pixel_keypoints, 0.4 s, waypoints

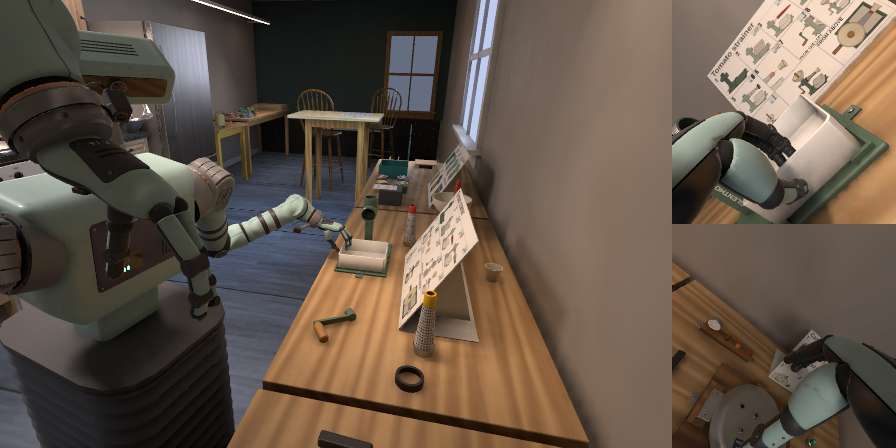R -141 46 296, -2 93 38, 91 18 -38, 81, tips 13 -10 103, 18 89 104, 3 90 105. L 21 80 1266, 36 89 27, -91 27 33, 21, tips 13 -22 104, 20 -56 105, 5 -56 105. Base. Camera 598, 2 -93 -37

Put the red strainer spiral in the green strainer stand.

R293353499279563499371609499 L492469488499520489513514486t500501500m500500500 B500499500
